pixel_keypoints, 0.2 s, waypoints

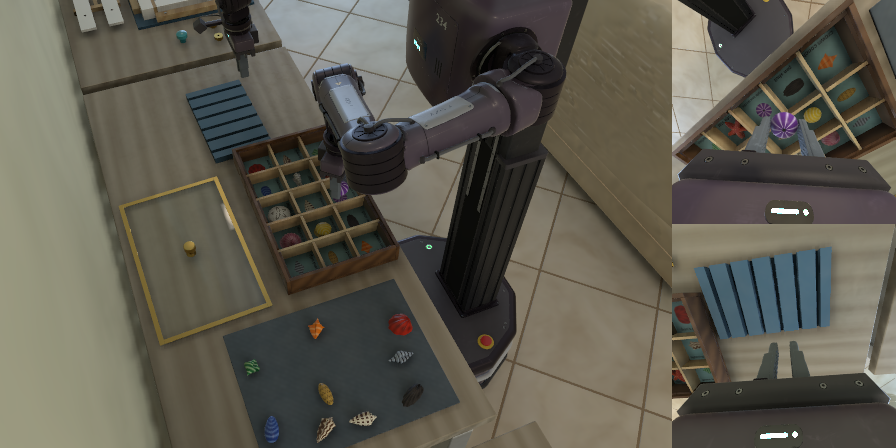R -232 -386 1661, 0 62 78, -37 -73 58, 16. L 8 -84 1463, 0 62 78, -37 73 -58, 38. Base. Camera 1198, 0 -62 -79

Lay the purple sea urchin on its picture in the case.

R401207500409275500405262500 L505373525501441525509419522 B500500500
